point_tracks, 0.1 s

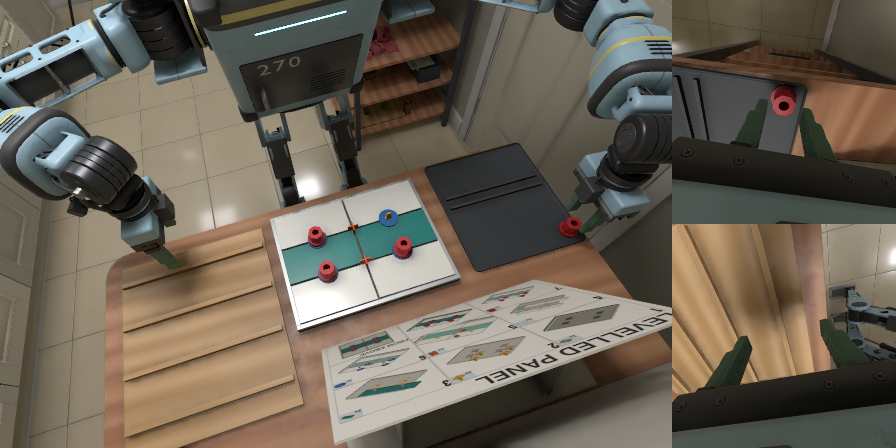R -306 32 696, 8 51 86, -30 -81 51, 81. L 464 -15 714, 7 51 86, 19 84 -51, 39. Base. Camera 701, -7 -50 -86
0: (133.9, 204.5, 0.593)
1: (171.2, 264.0, 0.670)
2: (167.1, 218.2, 0.722)
10: (616.1, 176.2, 0.611)
11: (588.2, 228.4, 0.699)
12: (571.8, 202.8, 0.729)
base: (0.000, 0.000, 0.000)

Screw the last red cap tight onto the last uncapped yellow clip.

0: (134.0, 204.5, 0.594)
1: (171.2, 264.0, 0.671)
2: (167.2, 218.2, 0.722)
10: (615.0, 177.3, 0.614)
11: (587.4, 229.2, 0.702)
12: (571.1, 203.6, 0.732)
